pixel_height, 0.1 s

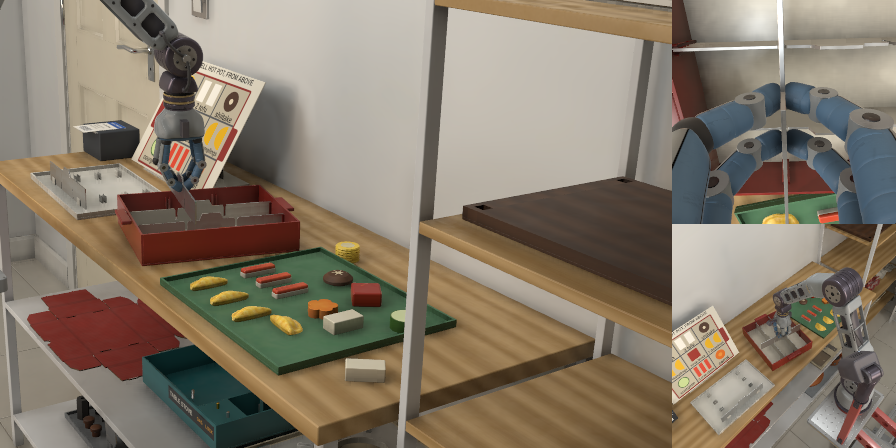R -285 538 1852, 0 100 4, 93 -1 36, 0, tips 18 -6 145, 18 6 146, -18 6 146, -18 -6 146. Base. Camera 657, 1 31 95, 100 -4 0

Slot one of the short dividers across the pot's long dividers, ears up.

R179181117t500528481i500460469m500460469r500541468
